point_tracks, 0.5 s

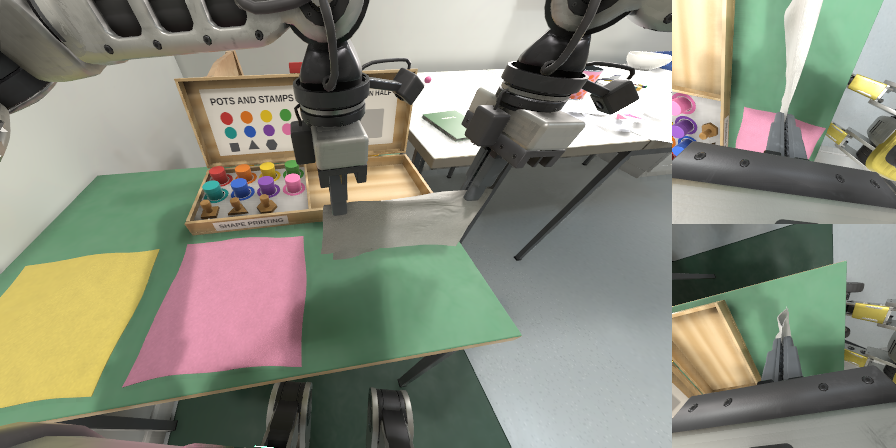R 202 -51 332, -5 69 73, 15 72 -67, 2. L 4 -28 313, 5 68 73, 15 72 -68, 2. Base. Head 4 47. Camera 386, 0 -68 -73
0: (524.8, 101.8, 0.245)
1: (466.8, 184.4, 0.340)
2: (475.3, 193.8, 0.325)
10: (332.2, 113.9, 0.225)
11: (338.9, 208.2, 0.306)
12: (336.5, 197.6, 0.321)
base: (0.000, 0.000, 0.000)
head: (0.070, 0.819)

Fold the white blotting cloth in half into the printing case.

0: (524.8, 102.0, 0.246)
1: (466.9, 184.4, 0.340)
2: (475.6, 194.1, 0.325)
10: (332.2, 114.1, 0.225)
11: (338.7, 207.7, 0.307)
12: (336.5, 198.2, 0.320)
